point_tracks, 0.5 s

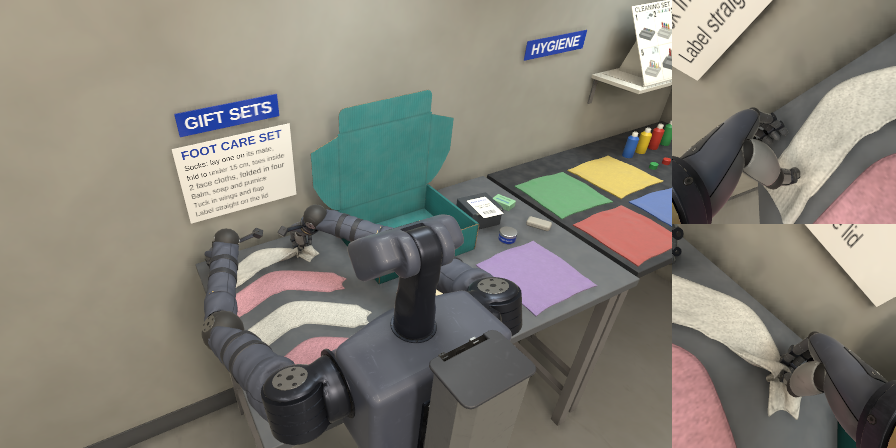R -121 88 1593, 2 81 59, -50 -50 71, 0, tips 14 48 121, 21 59 126, 2 56 125, -12 50 122, -28 52 109. L -342 149 1514, 2 81 59, 53 49 -69, 56, tips 15 -12 124, 21 -82 125, 4 -82 125, -13 -82 122, -28 -84 109. Base. Camera 1809, -3 -81 -58
0: (296.2, 220.3, 1.522)
1: (300.2, 251.0, 1.586)
2: (297.5, 247.8, 1.600)
3: (0.014, 0.048, 0.121)
4: (0.021, 0.059, 0.126)
5: (0.002, 0.056, 0.125)
6: (-0.012, 0.050, 0.122)
7: (-0.028, 0.052, 0.109)
10: (221.1, 240.2, 1.443)
11: (231.9, 276.5, 1.488)
12: (223.0, 263.2, 1.540)
13: (0.015, -0.012, 0.124)
14: (0.021, -0.082, 0.125)
15: (0.004, -0.082, 0.125)
16: (-0.013, -0.082, 0.122)
17: (-0.028, -0.084, 0.109)
base: (0.000, 0.000, 0.000)

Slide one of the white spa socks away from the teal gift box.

0: (296.5, 220.9, 1.524)
1: (300.5, 251.5, 1.588)
2: (297.8, 248.3, 1.602)
3: (0.020, 0.077, 0.102)
4: (0.020, 0.033, 0.115)
5: (0.005, 0.045, 0.120)
7: (-0.027, 0.052, 0.109)
10: (223.5, 241.9, 1.437)
11: (235.3, 277.7, 1.485)
12: (223.7, 265.0, 1.533)
13: (0.015, -0.011, 0.124)
16: (-0.013, -0.083, 0.122)
